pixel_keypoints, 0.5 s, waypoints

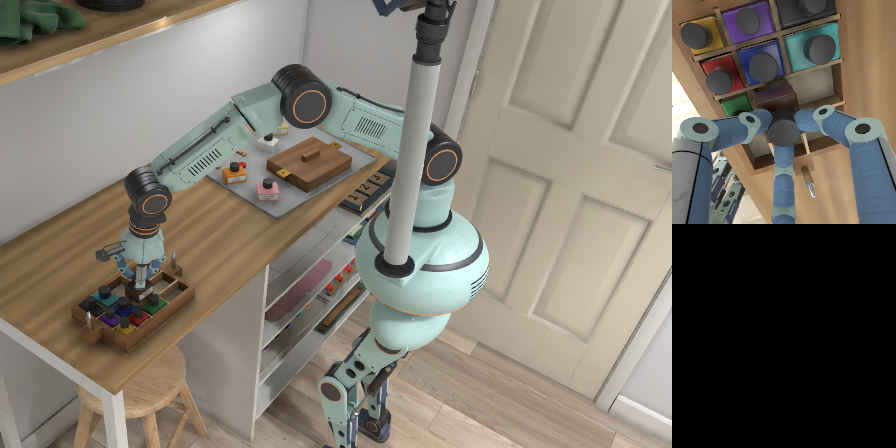R -428 116 1434, -27 71 65, -21 -70 68, 22, tips 0 -20 145, 17 9 144, -16 9 144. Base. Camera 1115, 13 -79 -60

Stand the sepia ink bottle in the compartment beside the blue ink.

R307527506303591509303577502t500515492i484489491m517488489 B500500500
